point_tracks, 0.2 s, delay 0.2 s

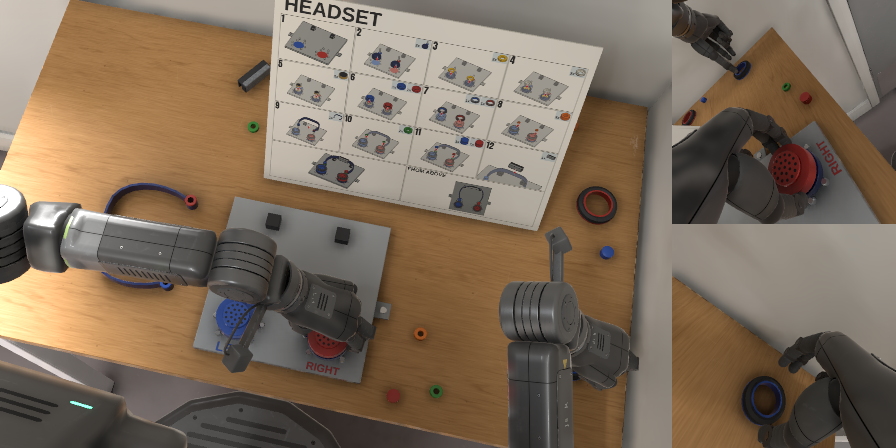R 331 175 1048, -1 36 93, 98 20 -6, 68, tips 14 5 124, 23 88 126, 7 89 125, -10 40 66, -21 39 60. L -10 151 1054, -1 34 94, -97 -22 7, 50, tips 16 -14 125, 24 -80 126, 6 -79 125, -9 -40 63, -21 -39 57. Base. Camera 1083, 1 -36 -93
0: (609.1, 332.2, 0.936)
1: (546.4, 345.4, 1.051)
2: (611.4, 359.0, 1.045)
3: (0.014, 0.005, 0.124)
4: (0.023, 0.088, 0.126)
5: (0.007, 0.089, 0.125)
6: (-0.010, 0.040, 0.066)
7: (-0.021, 0.039, 0.060)
10: (327.5, 313.1, 0.941)
11: (302.8, 327.3, 1.057)
12: (352.8, 339.2, 1.051)
13: (0.016, -0.014, 0.125)
14: (0.024, -0.080, 0.126)
15: (0.006, -0.079, 0.125)
16: (-0.009, -0.040, 0.063)
17: (-0.021, -0.039, 0.057)
base: (0.000, 0.000, 0.000)

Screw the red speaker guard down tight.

0: (609.5, 332.4, 0.936)
1: (546.6, 345.5, 1.051)
2: (611.7, 359.1, 1.045)
3: (0.015, 0.005, 0.124)
10: (327.7, 312.1, 0.942)
11: (317.9, 316.8, 1.062)
12: (338.5, 350.9, 1.045)
13: (0.016, -0.029, 0.123)
14: (0.023, -0.071, 0.125)
15: (0.006, -0.070, 0.124)
16: (-0.009, -0.040, 0.058)
17: (-0.021, -0.040, 0.054)
